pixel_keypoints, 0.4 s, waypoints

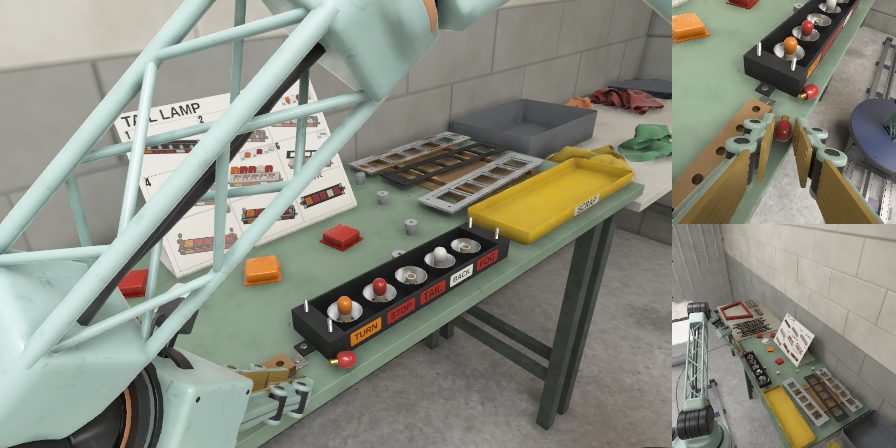R -60 193 539, 41 24 88, 87 19 -45, 24. Base. Camera 444, -5 -88 -46

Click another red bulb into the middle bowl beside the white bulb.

R384750494436729491461744499 B500500500
